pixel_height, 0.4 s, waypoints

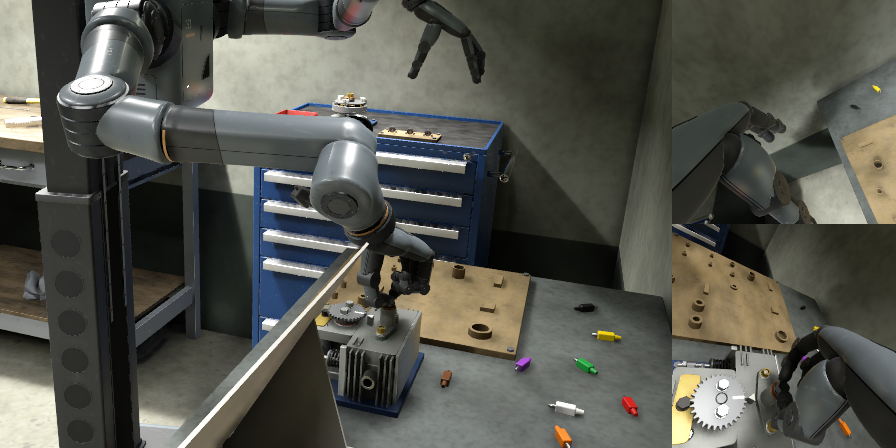R 94 414 905, 2 100 4, 78 -4 62, 2, tips 17 33 107, 25 59 108, 6 44 72, -13 40 64. L 212 160 1392, 0 100 0, -100 0 9, 96, tips 17 13 122, 29 -106 123, 6 -107 125, -18 -107 121. Base. Camera 522, 1 32 95, 100 -4 0

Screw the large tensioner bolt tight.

R389303108500579499498t501505498i500495497m500500495r500500495 L443073362500500500500 B500500500
